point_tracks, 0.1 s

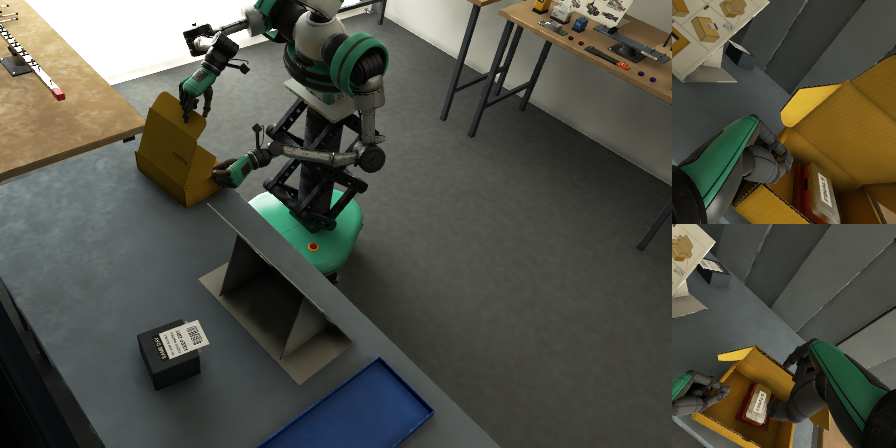R -412 -316 1700, -22 79 57, -57 37 -73, 37, tips 15 11 125, 14 82 125, 7 43 74, -10 40 66, -21 39 60. L -398 -158 1785, -99 8 13, 3 -69 72, 0, tips 10 -39 124, 18 -45 123, 6 -46 62, -10 -43 57, -22 -42 51. Base. Camera 2059, 12 -71 -70
0: (198.4, 77.3, 1.631)
1: (202.0, 113.2, 1.721)
2: (187.5, 117.7, 1.679)
3: (0.015, 0.011, 0.125)
4: (0.014, 0.082, 0.125)
5: (0.007, 0.043, 0.074)
6: (-0.010, 0.040, 0.066)
7: (-0.021, 0.039, 0.060)
10: (243.7, 167.9, 1.770)
11: (206.7, 169.7, 1.792)
12: (205.4, 173.7, 1.778)
13: (0.010, -0.039, 0.124)
14: (0.018, -0.045, 0.123)
15: (0.006, -0.046, 0.062)
16: (-0.010, -0.043, 0.057)
17: (-0.022, -0.042, 0.051)
base: (0.000, 0.000, 0.000)

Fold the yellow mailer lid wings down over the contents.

0: (198.6, 78.6, 1.630)
1: (202.2, 114.4, 1.720)
2: (188.1, 119.0, 1.679)
3: (0.016, 0.011, 0.125)
4: (0.015, 0.079, 0.125)
5: (0.006, 0.043, 0.074)
10: (243.0, 169.2, 1.773)
11: (206.0, 170.9, 1.796)
12: (204.8, 175.1, 1.781)
13: (0.017, -0.056, 0.118)
14: (0.020, -0.035, 0.118)
15: (0.006, -0.045, 0.065)
16: (-0.010, -0.043, 0.058)
17: (-0.021, -0.041, 0.053)
